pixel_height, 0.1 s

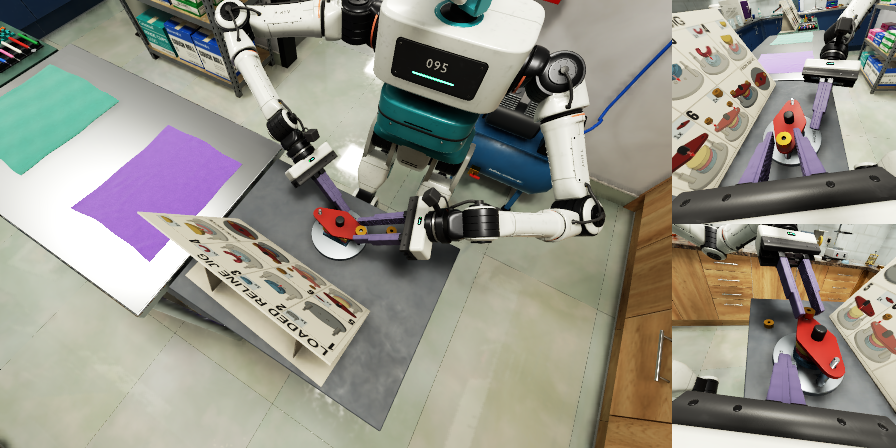R 20 706 400, 59 54 -60, -71 0 -70, 0. L 60 649 310, -79 57 22, 27 0 96, 36. Base. Camera 736, 0 89 45, 100 0 0

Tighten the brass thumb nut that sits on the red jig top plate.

R343208028501500500500 L361229088499500497500 B500500500
